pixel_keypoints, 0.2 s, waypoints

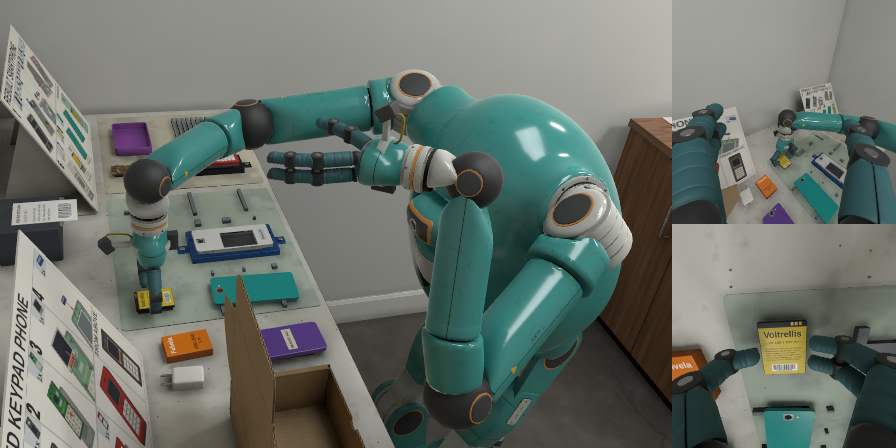R -322 128 1283, -10 84 54, -31 -54 79, 48, tips 0 -33 130, 12 32 131, -12 32 131. L -43 -108 984, -92 -23 32, 39 -47 79, 126, tips 0 75 145, 12 -74 147, -12 -74 147. Base. Camera 846, 10 -84 -54

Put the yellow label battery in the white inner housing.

R315527503319630501315593504t500500501i500500500m500500500 L550406500 B500500500
